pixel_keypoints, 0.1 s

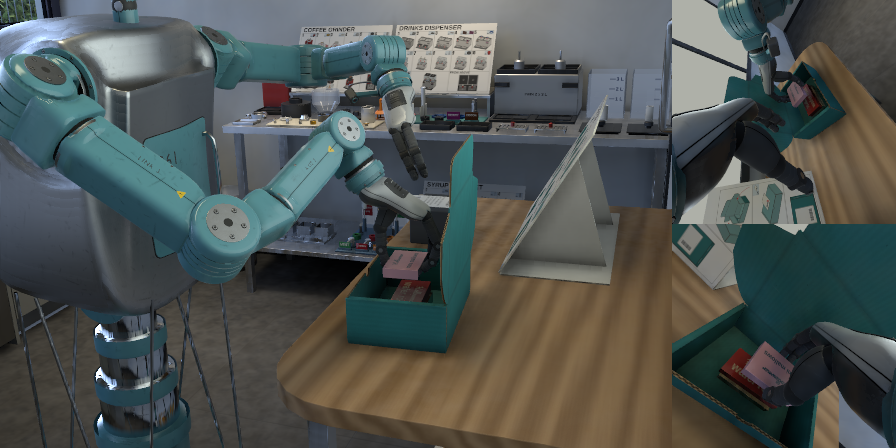R 112 57 1230, 4 95 30, 95 6 -30, 51, tips 15 12 124, 21 78 125, 4 79 125. L 143 -107 1398, 38 88 27, 5 -31 95, 92, tips 15 7 125, 21 -100 126, 4 -100 126. Base. Camera 539, -5 -95 -31

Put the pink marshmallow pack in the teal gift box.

R569468509554573507587577511t501514499i499491499m500495499 L553319500576399498579421502t500500500m500500500 B500500500
